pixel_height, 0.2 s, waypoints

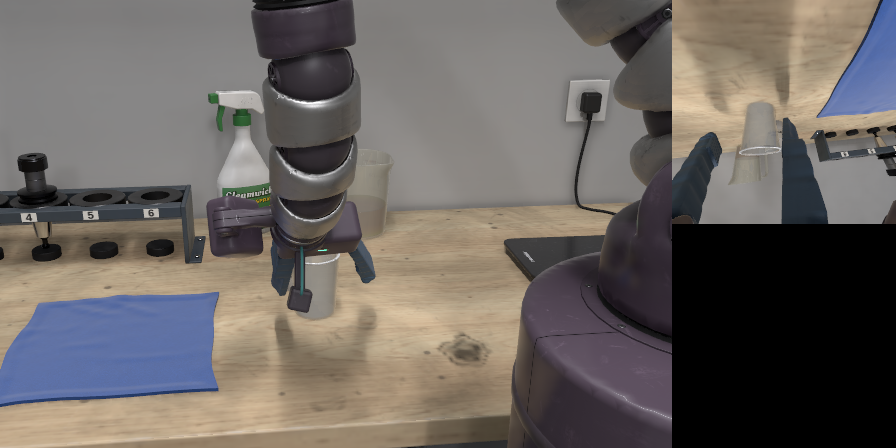R -70 417 888, -16 72 68, -97 1 -24, 104. Camera 487, 0 35 94, 100 0 0

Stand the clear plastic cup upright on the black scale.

R284281055500499501490
